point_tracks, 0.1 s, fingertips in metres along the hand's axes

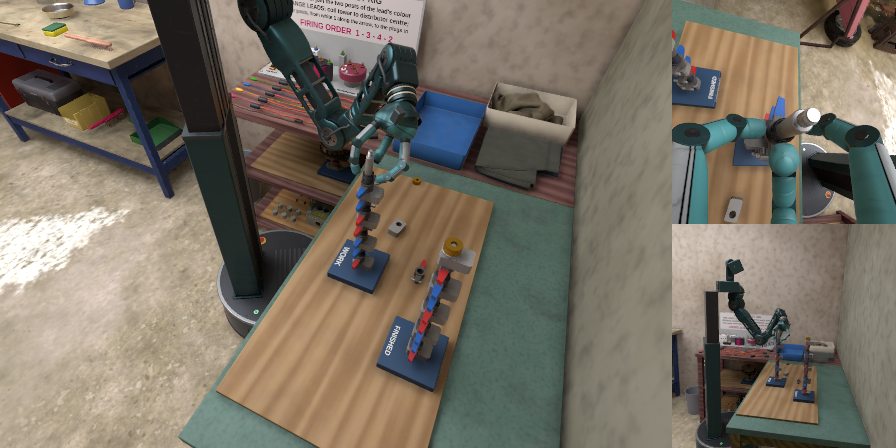R 69 -106 798, -47 86 19, -69 -49 54, 36, tips 0 -29 145, 25 14 152, 19 -11 99. Base. Camera 842, 2 -68 -73
0: (396.0, 120.9, 0.775)
1: (377.7, 178.4, 0.783)
2: (358.3, 167.4, 0.813)
3 thumb: (0.000, -0.029, 0.145)
4 index: (0.025, 0.014, 0.152)
5 middle: (0.019, -0.011, 0.099)
base: (0.000, 0.000, 0.000)

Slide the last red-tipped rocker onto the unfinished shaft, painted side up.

0: (396.0, 120.9, 0.775)
1: (378.4, 178.8, 0.782)
2: (357.6, 167.0, 0.814)
4 index: (0.030, 0.017, 0.152)
5 middle: (0.019, -0.010, 0.099)
